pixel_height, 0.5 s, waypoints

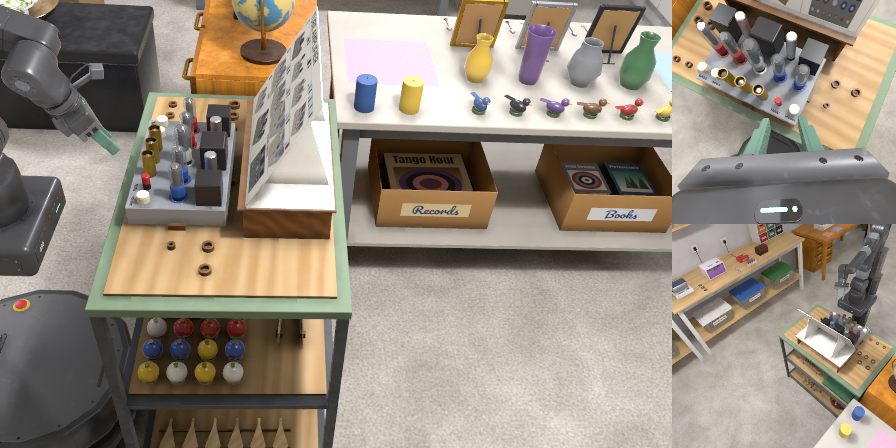R -409 841 1119, 42 87 27, 54 0 -84, 40. Base. Camera 1068, 5 68 73, 100 -7 0

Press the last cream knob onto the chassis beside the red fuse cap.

done
